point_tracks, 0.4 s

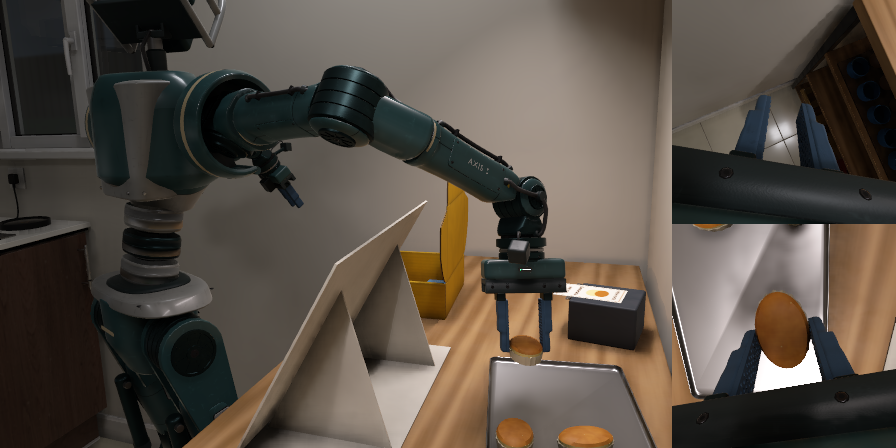R 272 171 855, 2 100 -5, -99 3 11, 45. L -113 -61 1668, 52 72 46, 54 14 -83, 26. Base. Camera 431, -4 -98 -20
0: (520.6, 258.6, 0.861)
1: (546.9, 341.9, 0.852)
2: (500.7, 342.1, 0.859)
10: (270.3, 168.6, 1.613)
11: (298.6, 202.0, 1.649)
12: (290.8, 200.3, 1.687)
base: (0.000, 0.000, 0.000)

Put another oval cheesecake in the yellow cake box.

0: (505.3, 205.1, 0.922)
1: (530.8, 281.2, 0.918)
2: (491.6, 283.9, 0.914)
10: (270.3, 168.7, 1.613)
11: (298.7, 202.1, 1.650)
12: (290.8, 200.3, 1.687)
